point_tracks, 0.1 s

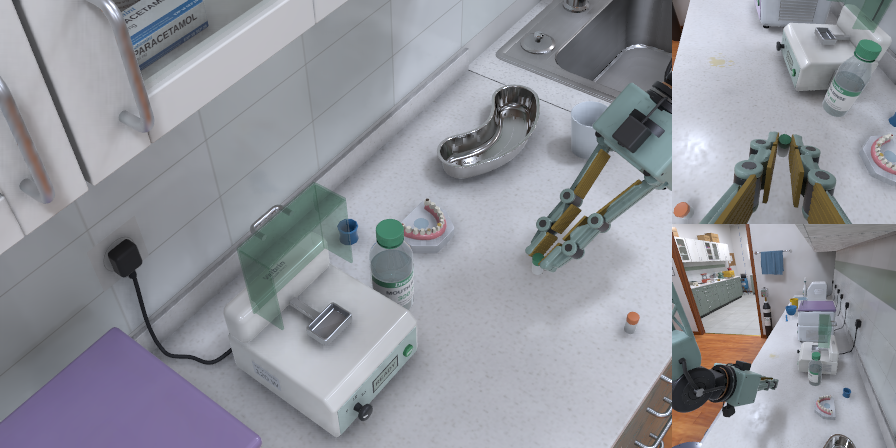R 296 36 1176, -61 75 26, -52 -62 58, 16. Camera 1870, -8 -68 -73
0: (608.2, 183.1, 1.145)
1: (557.1, 257.5, 1.166)
2: (539.8, 240.9, 1.187)

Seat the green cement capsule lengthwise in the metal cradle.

0: (601.1, 174.1, 1.109)
1: (549.3, 249.3, 1.145)
2: (534.2, 234.2, 1.160)
